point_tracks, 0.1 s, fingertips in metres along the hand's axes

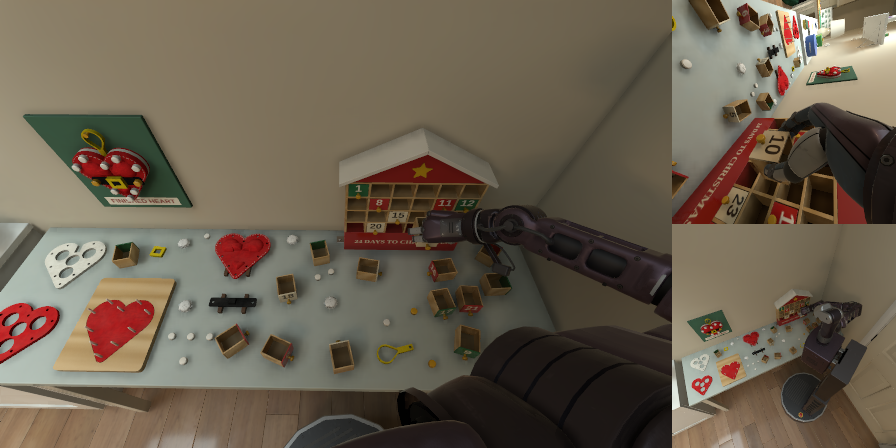R 204 25 665, 0 7 100, -100 -1 0, 41, tips 13 11 104, 20 65 106, 6 65 105, -8 34 48, -18 34 44. Base. Head -26 52. Camera 1522, 0 -62 -78
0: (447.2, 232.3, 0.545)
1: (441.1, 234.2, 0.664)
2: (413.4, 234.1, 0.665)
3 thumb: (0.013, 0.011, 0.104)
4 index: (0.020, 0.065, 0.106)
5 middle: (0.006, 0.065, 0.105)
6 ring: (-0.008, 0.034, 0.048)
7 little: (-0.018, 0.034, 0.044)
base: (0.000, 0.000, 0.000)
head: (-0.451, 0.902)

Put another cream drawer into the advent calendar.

0: (447.0, 218.3, 0.557)
1: (437.9, 222.6, 0.676)
2: (417.2, 222.5, 0.677)
3 thumb: (0.014, 0.031, 0.101)
4 index: (0.019, 0.055, 0.104)
5 middle: (0.005, 0.056, 0.103)
6 ring: (-0.008, 0.033, 0.049)
head: (-0.449, 0.901)
